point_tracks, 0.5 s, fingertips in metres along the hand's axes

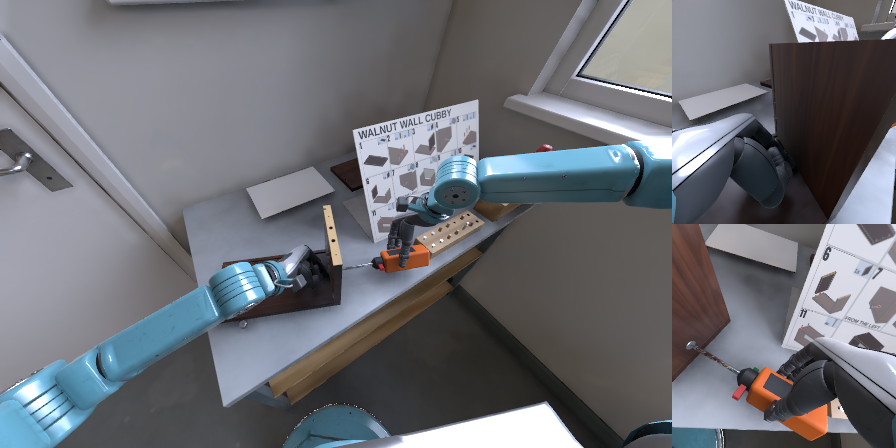R 145 72 538, -17 93 33, -9 -35 93, 37, tips 11 17 128, 22 69 129, 3 69 132. L -28 121 536, 63 51 59, 5 73 -68, 0, tips 21 -44 80, 17 -48 125, 6 -43 74. Base. Head -9 48. Camera 1288, 0 -67 -74
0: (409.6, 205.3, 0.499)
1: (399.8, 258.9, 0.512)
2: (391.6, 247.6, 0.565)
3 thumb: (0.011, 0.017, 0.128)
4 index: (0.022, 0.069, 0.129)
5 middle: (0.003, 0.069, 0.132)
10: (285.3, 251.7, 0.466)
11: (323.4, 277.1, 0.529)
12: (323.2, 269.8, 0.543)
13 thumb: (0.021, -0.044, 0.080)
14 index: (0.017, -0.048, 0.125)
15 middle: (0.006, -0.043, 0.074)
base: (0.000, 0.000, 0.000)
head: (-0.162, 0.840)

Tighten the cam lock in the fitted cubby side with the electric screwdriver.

0: (408.1, 205.7, 0.498)
1: (397.1, 257.7, 0.518)
2: (391.2, 249.5, 0.557)
3 thumb: (0.013, 0.036, 0.125)
4 index: (0.021, 0.059, 0.127)
5 middle: (0.004, 0.057, 0.128)
10: (285.7, 253.3, 0.471)
11: (322.9, 278.8, 0.535)
12: (322.7, 271.5, 0.549)
13 thumb: (0.022, -0.044, 0.081)
14 index: (0.015, -0.060, 0.128)
15 middle: (0.006, -0.043, 0.075)
